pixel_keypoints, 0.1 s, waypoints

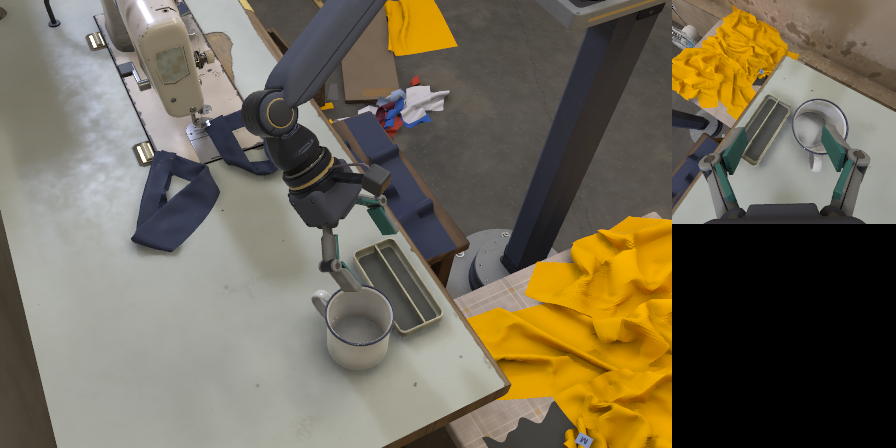R 46 44 843, 53 73 43, -50 68 -54, 90. Camera 812, 1 -61 -79

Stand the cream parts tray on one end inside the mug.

R487450490548497512524598507
